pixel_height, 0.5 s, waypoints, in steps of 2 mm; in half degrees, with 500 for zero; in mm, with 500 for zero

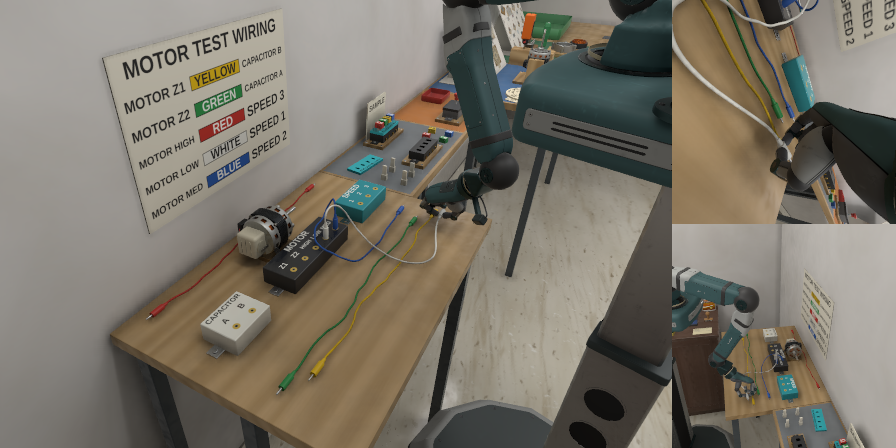R 258 633 972, 19 90 40, -88 -3 47, 0, tips 18 37 106, 19 59 108, 6 45 63. Camera 1492, 0 56 83, 100 0 0

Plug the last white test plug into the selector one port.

R425199451487535547499t501509495i502491495m500500501
